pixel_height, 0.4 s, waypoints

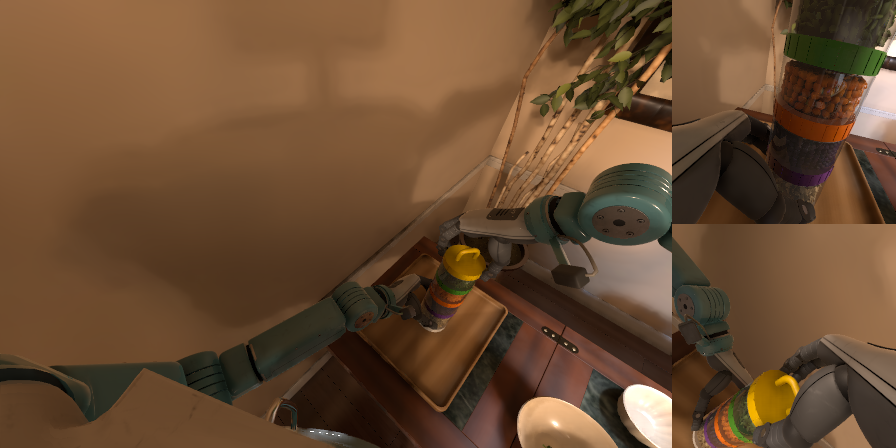R 226 389 280, 0 100 0, -68 0 73, 60, tips 15 10 124, 22 85 125, 4 85 125. L 220 572 281, 75 62 -25, -32 0 -95, 61, tips 15 -9 124, 21 -86 125, 5 -86 126. Base. Camera 623, 0 72 69, 100 0 0

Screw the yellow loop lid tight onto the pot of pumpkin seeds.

R463259234500581500485t502526496i498482498m501490499 L433308050500500500485t502473496i499519498m501510498 B500500500
